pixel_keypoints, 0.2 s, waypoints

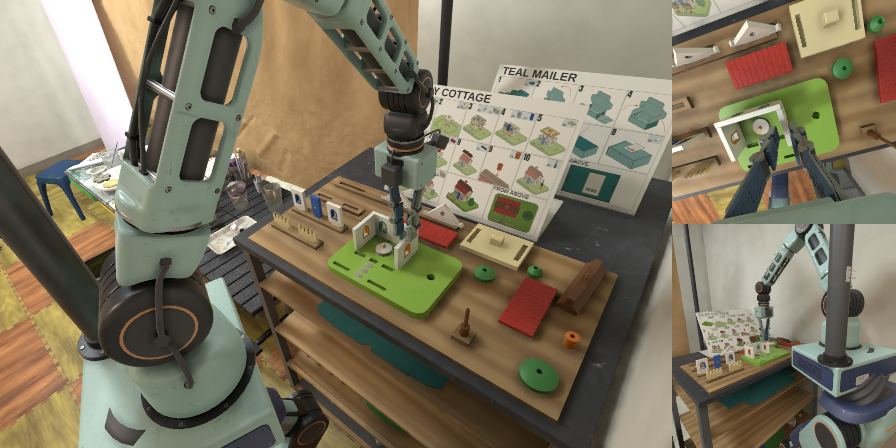R 140 9 758, 11 78 62, 72 36 -59, 20. Base. Camera 598, -11 -79 -61

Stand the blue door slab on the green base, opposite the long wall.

R561405490552478495570491486
